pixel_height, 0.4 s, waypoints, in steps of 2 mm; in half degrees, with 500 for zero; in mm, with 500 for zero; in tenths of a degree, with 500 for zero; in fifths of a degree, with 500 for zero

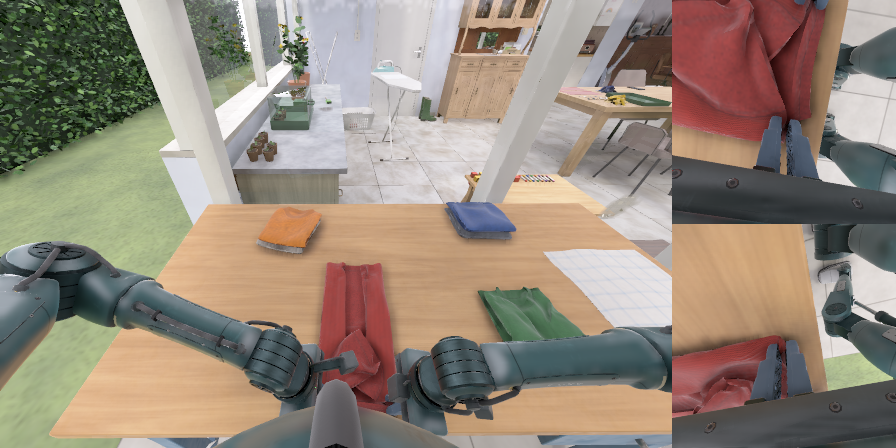R 106 548 146, -27 96 7, -5 6 -100, 8. L -26 547 151, 27 96 4, -6 6 -100, 8. Base. Head 0 39. Camera 1385, 0 63 78, 100 0 0

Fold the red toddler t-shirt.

R392402418500501500495 L321398418500500500501 B500500500 E500500
